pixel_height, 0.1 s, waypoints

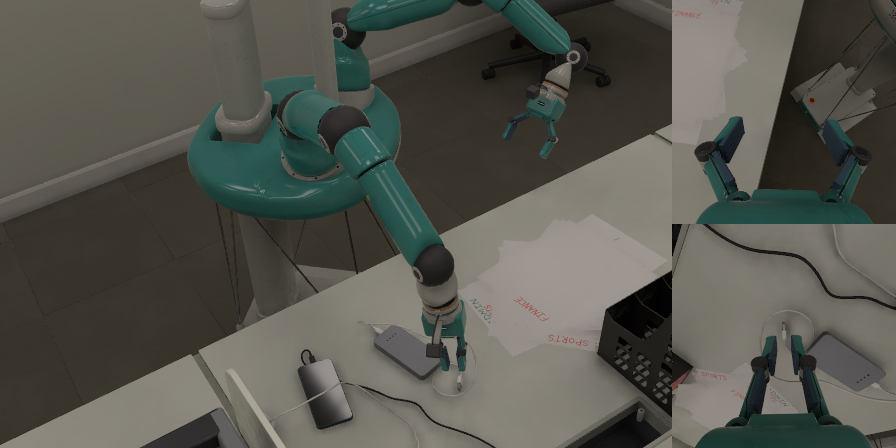R 122 1197 996, 15 98 -9, -96 17 21, 18. L 352 1155 1595, -50 74 -44, -67 0 75, 96. Camera 1276, -5 65 76, 100 8 0

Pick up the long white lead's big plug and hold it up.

R453360078 L522147120499501501500
